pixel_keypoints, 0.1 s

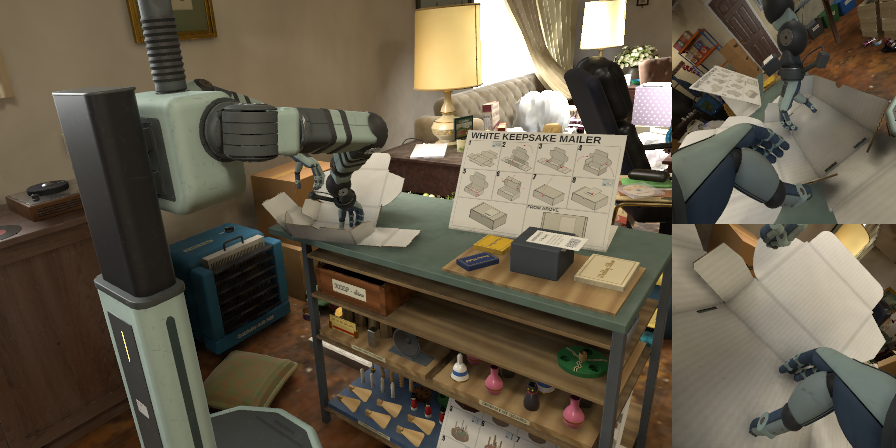R 36 13 1535, -3 91 42, 46 -36 81, 69, tips 12 -2 105, 17 74 106, 4 86 104, -11 83 102. L -91 -122 1616, 1 98 20, -90 -8 42, 49, tips 12 -9 104, 18 -71 105, 3 -71 105, -10 -71 102. Base. Camera 1283, -9 -93 -35

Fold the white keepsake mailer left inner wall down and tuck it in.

R513456502505517505516504497t501512501i500500500m500494502r500500500 L470386501461441502482444500t500500500i500500500m500499500r500500500 B500500500
